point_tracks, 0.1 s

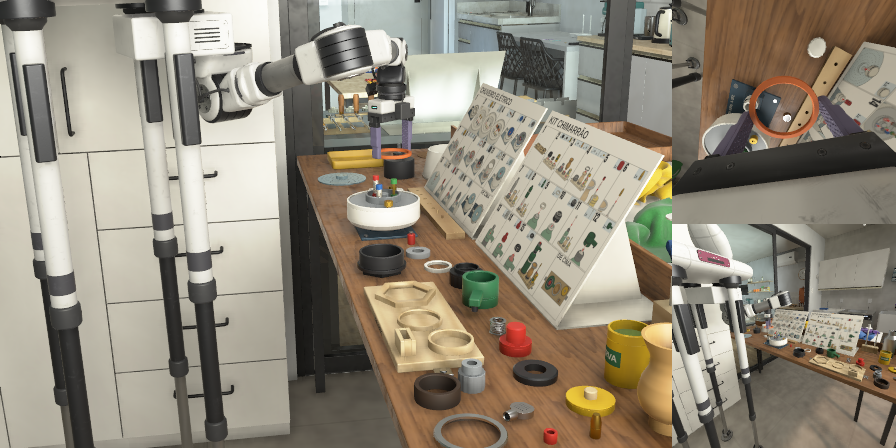R 130 -173 1869, 3 95 30, 73 -22 65, 90. Base. Camera 527, -3 -96 -29
0: (390.4, 97.4, 1.833)
1: (374.2, 152.8, 1.833)
2: (406.6, 145.0, 1.905)
base: (0.000, 0.000, 0.000)

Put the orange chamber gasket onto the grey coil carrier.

0: (387.4, 99.8, 1.779)
1: (372.0, 156.3, 1.783)
2: (403.4, 149.3, 1.846)
